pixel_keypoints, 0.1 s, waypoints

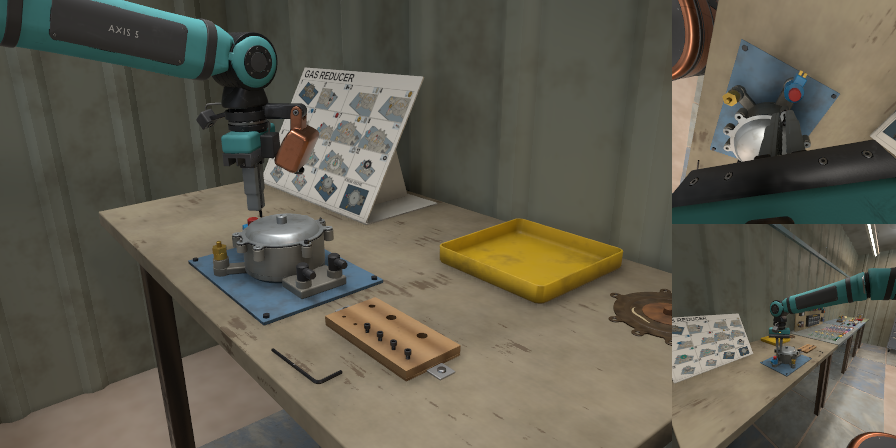R -132 -37 958, 5 94 34, 26 -34 90, 7. Base. Camera 383, -5 -94 -34

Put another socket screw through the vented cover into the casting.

R413360505417471504423466499 B500500500
